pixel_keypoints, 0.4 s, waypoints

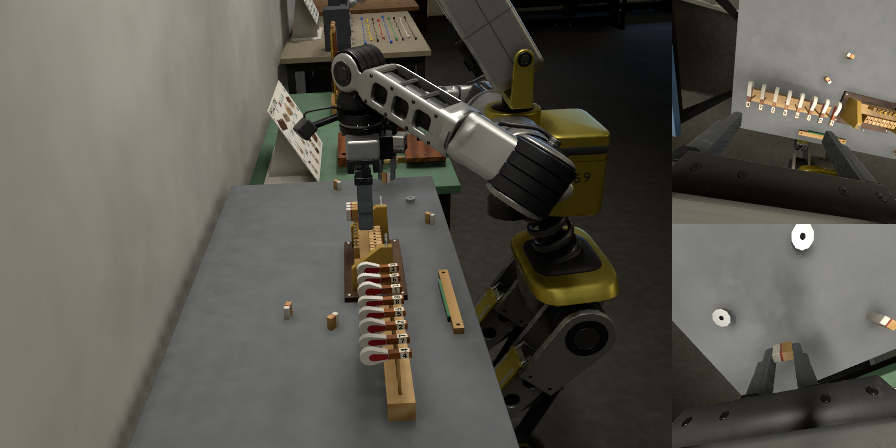R 142 -137 1849, 6 90 44, -96 -7 28, 24. L 44 -29 1019, 6 90 43, 1 -43 90, 110. Base. Camera 1522, -6 -90 -43

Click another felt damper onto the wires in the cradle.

R541360438548423447538428432 L524358500526445500529497501 B500500500
